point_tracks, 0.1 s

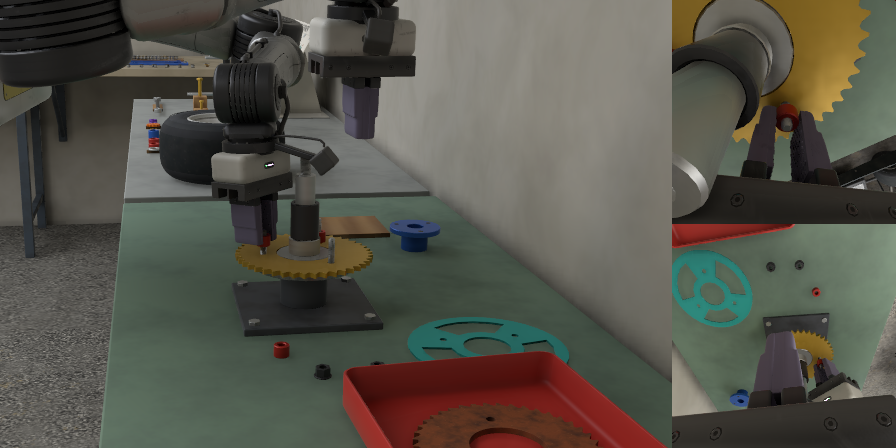R 24 -100 914, -2 96 27, -95 6 -29, 0. L -101 10 1139, 3 97 23, -56 21 -80, 17. Base. Camera 418, 3 -96 -27
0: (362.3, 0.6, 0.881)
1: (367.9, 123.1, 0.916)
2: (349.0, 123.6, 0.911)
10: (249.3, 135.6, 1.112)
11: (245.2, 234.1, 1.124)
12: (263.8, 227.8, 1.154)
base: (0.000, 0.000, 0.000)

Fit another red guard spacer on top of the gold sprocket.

10: (249.1, 139.7, 1.113)
11: (247.3, 237.2, 1.129)
12: (261.8, 232.3, 1.152)
